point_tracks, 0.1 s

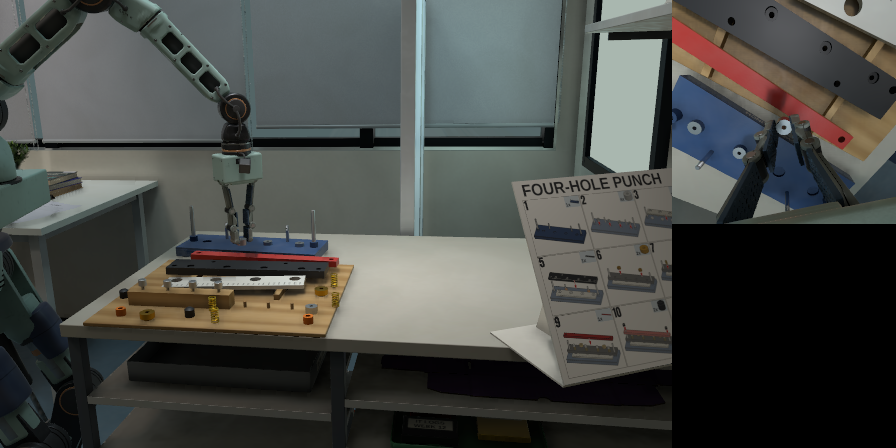R -215 21 1390, 2 97 25, -81 16 -56, 20. Base. Camera 439, -2 -97 -25
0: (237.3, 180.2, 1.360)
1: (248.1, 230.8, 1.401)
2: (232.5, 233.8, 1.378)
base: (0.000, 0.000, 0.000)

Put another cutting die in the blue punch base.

0: (235.2, 177.5, 1.417)
1: (242.0, 226.9, 1.452)
2: (234.4, 228.3, 1.441)
